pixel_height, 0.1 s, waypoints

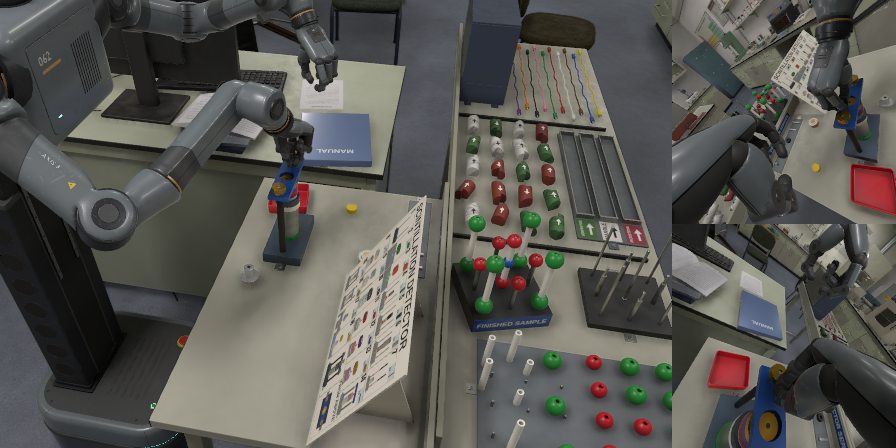R -88 736 1063, 0 100 0, 53 0 85, 0, tips 17 43 122, 24 51 125, 6 46 122, -14 43 57. L -38 646 1240, 0 100 0, -63 0 77, 11, tips 17 -27 107, 26 -65 109, 6 -44 75, -13 -40 66. Base. Camera 958, 1 66 75, 100 -2 0

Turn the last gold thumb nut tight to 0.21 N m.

R280153222502500502500t502516493i499490496m500496497r500500501 L314085312500500500502t500501500i500500500m500500499r500500500 B500500501
